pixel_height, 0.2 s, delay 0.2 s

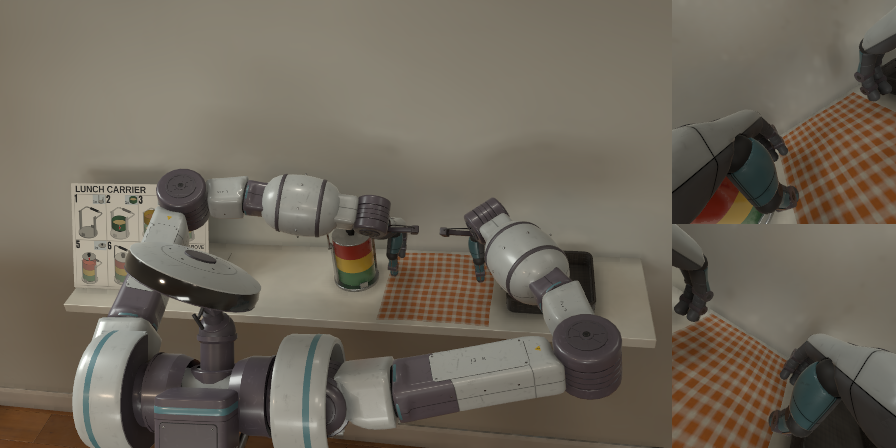R 233 1193 1482, -1 100 0, 22 0 97, 55, tips 21 20 153, 30 96 155, 6 96 154. L 20 1188 1530, 1 100 0, -22 0 -97, 54, tips 21 -21 153, 30 -96 154, 6 -95 154. Base. Camera 1270, -7 57 82, 99 12 0

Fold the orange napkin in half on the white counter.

R480276039500500500499t500500500i500500500m500500500 L397271044500500500501t500500500i500500500m500500500
